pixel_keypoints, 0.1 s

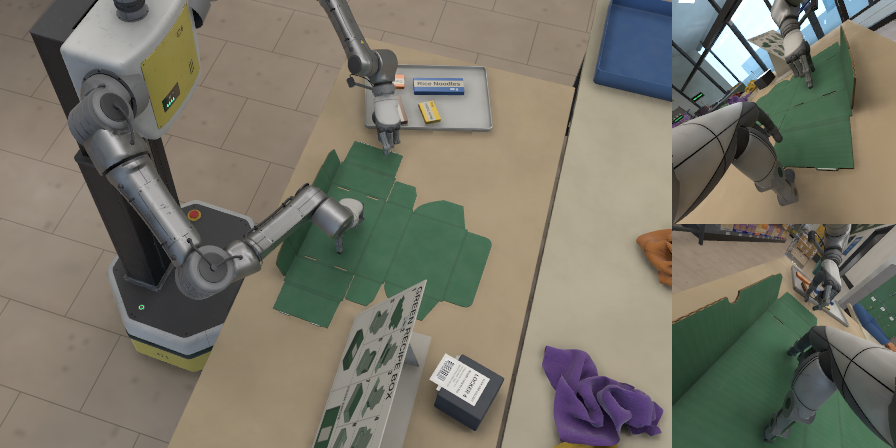R 26 15 2028, 4 57 82, 36 -78 52, 77, tips 8 -12 132, 16 114 133, 6 47 80, -10 44 71. L 133 -216 2168, 4 73 68, -17 -66 73, 30, tips 15 -19 122, 16 -83 124, 7 -47 80, -11 -43 72. Base. Camera 1713, 1 -55 -83

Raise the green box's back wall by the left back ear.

R506473508502531509512495506t501507501i503499500m500500500r500500500 L547333500545380499548392502t500500500i500500500m500500500r499500500 B500500500
